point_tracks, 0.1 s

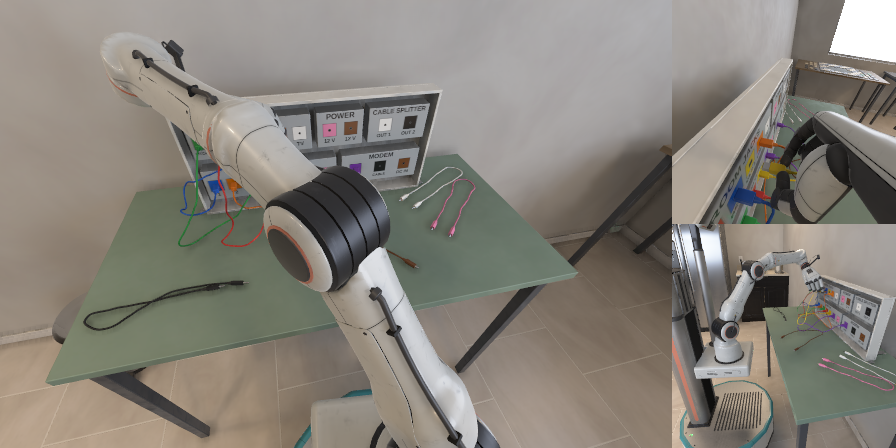R -186 -185 692, -4 33 94, 99 -8 7, 1, tips 24 50 154, 27 80 157, 9 65 88, -14 62 78, -32 60 71. Base. Camera 582, 0 -72 -70
0: (248.4, 115.3, 0.579)
1: (256.2, 148.9, 0.691)
2: (264.8, 148.4, 0.693)
3: (0.024, 0.050, 0.154)
4: (0.027, 0.080, 0.157)
5: (0.009, 0.065, 0.088)
6: (-0.014, 0.062, 0.078)
7: (-0.032, 0.060, 0.071)
base: (0.000, 0.000, 0.000)

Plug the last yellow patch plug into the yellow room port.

0: (248.4, 111.2, 0.591)
1: (256.4, 145.5, 0.703)
2: (264.4, 145.1, 0.704)
3: (0.028, 0.070, 0.144)
4: (0.030, 0.061, 0.145)
5: (0.009, 0.064, 0.088)
6: (-0.014, 0.062, 0.079)
7: (-0.031, 0.060, 0.071)
